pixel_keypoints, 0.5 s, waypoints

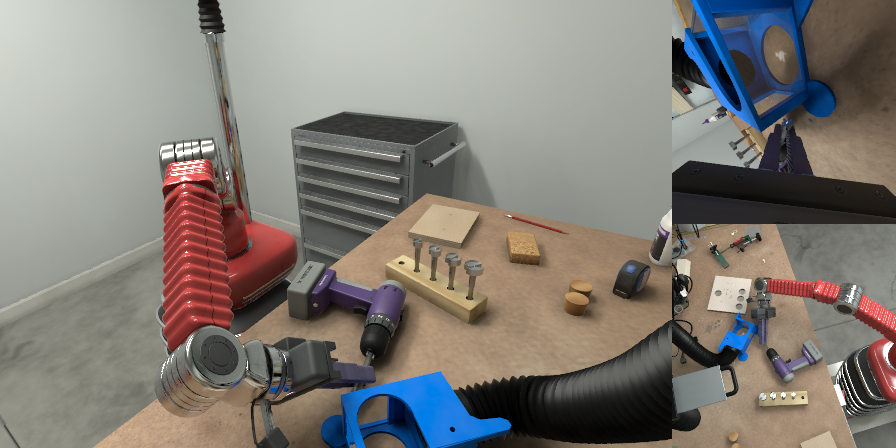R 41 239 619, 70 28 66, -69 50 52, 11. Camera 524, -5 -89 -45

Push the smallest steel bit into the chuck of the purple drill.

R471714521531715522522721513
